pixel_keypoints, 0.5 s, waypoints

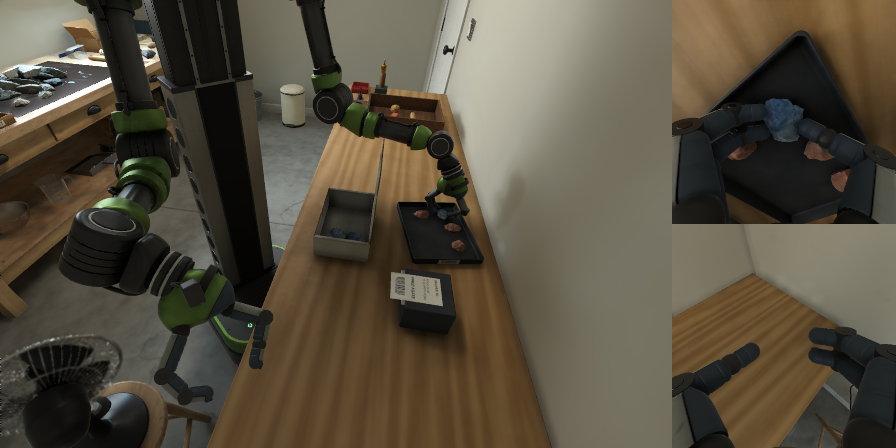R -125 197 394, 48 86 -16, -79 34 -51, 48, tips 0 -33 130, 12 32 131, -12 32 131. L 347 -30 1038, -4 75 66, 75 46 -47, 29, tips 0 23 129, 12 -25 131, -12 -21 131. Base. Camera 1476, 5 -75 -66

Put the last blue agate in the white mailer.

R359606500424711503369764497t500500500i500500500m500500500 L621411455616465461605458455t500491496i500511495m500509496 B500500500
